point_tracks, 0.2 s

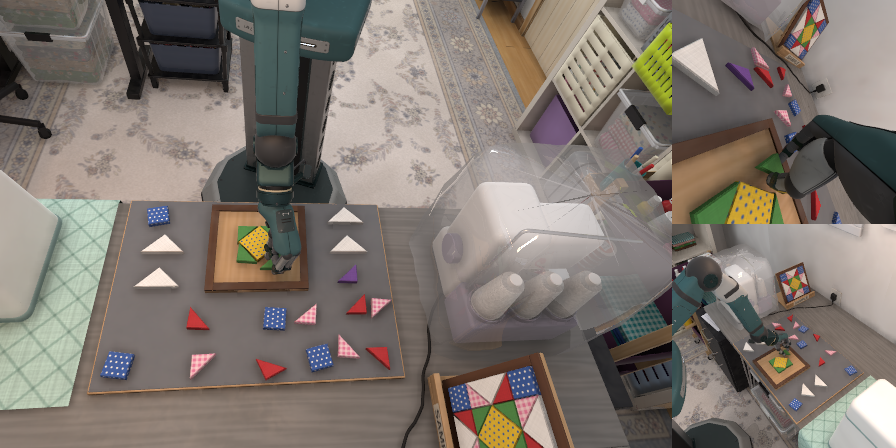R -125 76 813, -40 60 69, 45 78 -43, 9, tips 15 29 124, 16 63 126, 7 44 69. Base. Camera 782, 14 -54 -83
0: (291.9, 225.0, 0.730)
1: (269.0, 255.4, 0.819)
2: (274.7, 267.5, 0.807)
3: (0.015, 0.029, 0.124)
4: (0.016, 0.063, 0.126)
5: (0.007, 0.044, 0.069)
base: (0.000, 0.000, 0.000)

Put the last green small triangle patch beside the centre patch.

0: (291.9, 227.7, 0.738)
1: (269.9, 259.4, 0.824)
2: (273.7, 267.6, 0.816)
3: (0.016, 0.034, 0.123)
4: (0.016, 0.058, 0.125)
